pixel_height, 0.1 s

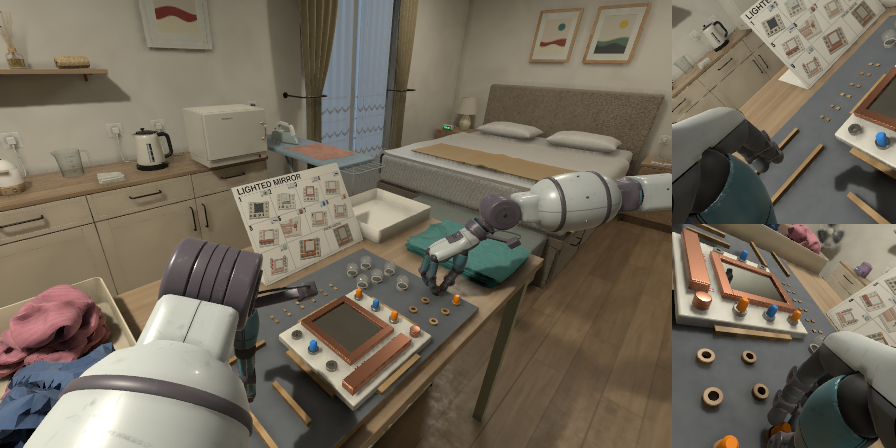R 295 551 761, -6 100 0, -100 -6 -4, 5, tips 22 44 153, 34 71 154, 9 70 155. L -146 428 395, 0 100 0, 40 0 -92, 119, tips 21 12 152, 30 -128 154, 6 -128 154. Base. Camera 599, 1 44 90, 100 -2 0

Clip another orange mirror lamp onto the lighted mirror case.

R437277075500499500495t501513496i499493497m500492496 L239353171500500500499t501500500i500500500 B500500500
